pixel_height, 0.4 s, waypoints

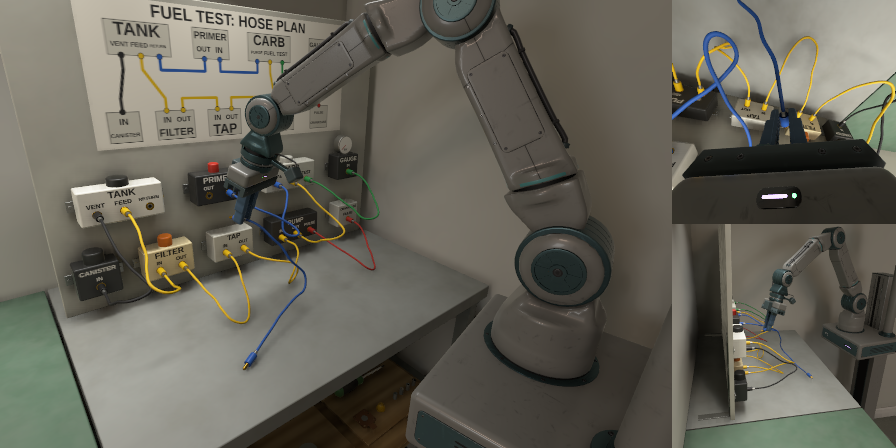R -182 297 770, -29 95 14, -42 0 -91, 12. Camera 509, 2 37 93, 100 -4 0

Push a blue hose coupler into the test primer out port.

R224195245504546506488
